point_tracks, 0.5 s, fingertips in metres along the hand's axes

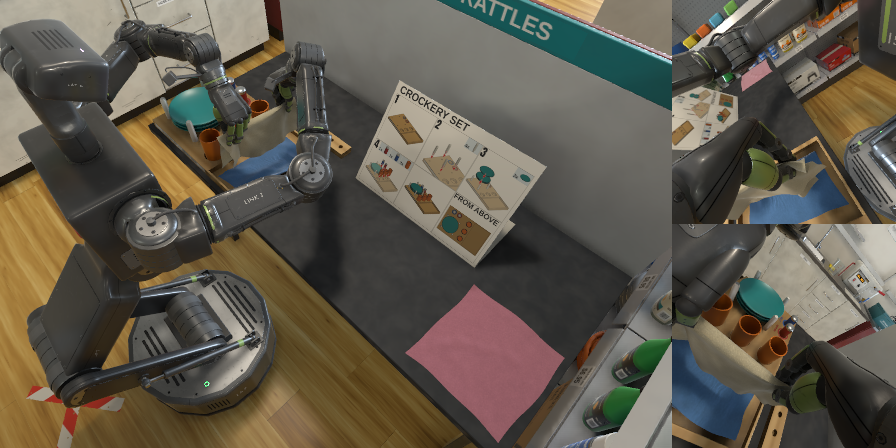R -142 -329 1178, 4 54 84, -69 -59 41, 0, tips 15 35 125, 25 50 126, 6 49 126, -10 43 56, -22 41 51. L -271 -218 1101, -8 63 77, -70 -59 41, 0, tips 15 -34 125, 24 -47 125, 8 -49 126, -10 -42 56, -22 -42 51. Base. Camera 1753, 0 -57 -82
0: (277.4, 67.9, 1.077)
1: (286.3, 106.3, 1.174)
2: (281.7, 102.8, 1.182)
3 thumb: (0.015, 0.035, 0.125)
4 index: (0.025, 0.050, 0.126)
5 middle: (0.006, 0.049, 0.126)
6 ring: (-0.010, 0.043, 0.056)
7 little: (-0.022, 0.041, 0.051)
10: (225.0, 99.6, 1.009)
11: (228.3, 137.1, 1.106)
12: (233.0, 141.0, 1.097)
13 thumb: (0.015, -0.034, 0.125)
14 index: (0.024, -0.047, 0.125)
15 middle: (0.008, -0.049, 0.126)
16 ring: (-0.010, -0.042, 0.056)
17 little: (-0.022, -0.042, 0.051)
base: (0.000, 0.000, 0.000)

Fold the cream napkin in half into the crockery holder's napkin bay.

0: (275.0, 69.7, 1.075)
1: (286.5, 106.5, 1.174)
2: (281.9, 103.0, 1.182)
3 thumb: (0.016, 0.050, 0.121)
4 index: (0.022, 0.043, 0.123)
5 middle: (0.006, 0.042, 0.123)
7 little: (-0.021, 0.041, 0.051)
10: (230.1, 97.6, 1.016)
11: (228.5, 136.8, 1.106)
12: (233.1, 140.8, 1.098)
13 thumb: (0.016, -0.050, 0.121)
14 index: (0.022, -0.043, 0.123)
15 middle: (0.006, -0.041, 0.123)
16 ring: (-0.010, -0.043, 0.056)
